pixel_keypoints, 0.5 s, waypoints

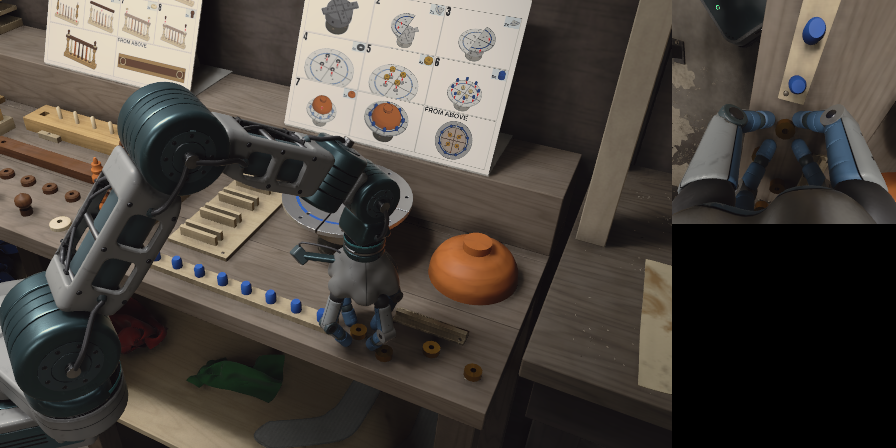R 40 164 1063, 0 80 60, 84 -33 44, 39, tips 0 -29 157, 29 0 158, 0 29 158, -29 0 157. Base. Camera 786, 0 -80 -60

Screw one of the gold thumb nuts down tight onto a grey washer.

R526568500513663503535647497t500506500i495500500m500489500r507500500 B500500500
